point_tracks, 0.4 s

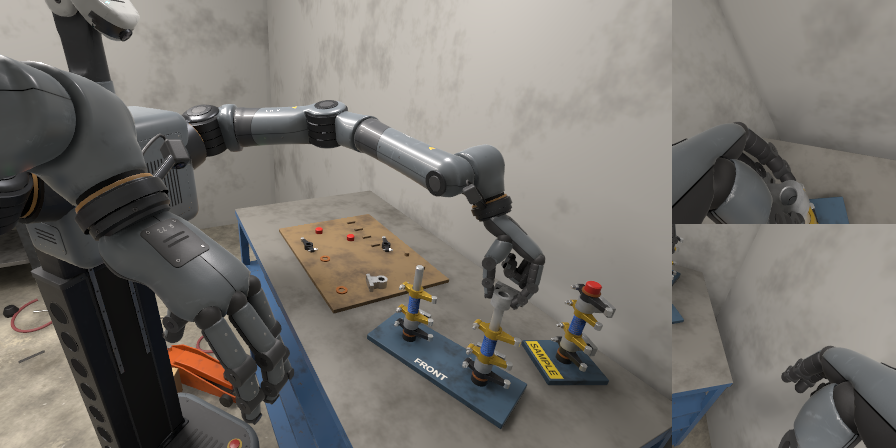R -104 116 335, -3 90 44, 90 22 -38, 96, tips 17 -13 122, 29 106 123, 6 107 125, -18 107 121. L 285 120 625, -24 95 20, -91 -29 30, 13, tips 17 -25 123, 25 -65 125, 6 -45 64, -14 -43 57. Base. Camera 586, 3 -90 -44
0: (204.1, 234.3, 0.282)
1: (173.6, 330.0, 0.357)
2: (273.9, 374.9, 0.313)
3: (0.017, -0.013, 0.122)
4: (0.029, 0.106, 0.123)
5: (0.006, 0.107, 0.125)
6: (-0.018, 0.107, 0.121)
10: (527.1, 226.7, 0.601)
11: (492.9, 290.6, 0.630)
12: (513.3, 297.3, 0.620)
13: (0.017, -0.025, 0.123)
14: (0.025, -0.065, 0.125)
15: (0.006, -0.045, 0.064)
16: (-0.014, -0.043, 0.057)
base: (0.000, 0.000, 0.000)

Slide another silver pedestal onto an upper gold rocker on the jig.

0: (203.6, 234.4, 0.282)
1: (173.3, 330.1, 0.356)
2: (273.6, 375.0, 0.313)
10: (525.3, 231.7, 0.605)
11: (495.5, 296.3, 0.632)
12: (507.7, 300.3, 0.626)
13: (0.020, -0.045, 0.118)
14: (0.024, -0.046, 0.118)
16: (-0.013, -0.043, 0.057)
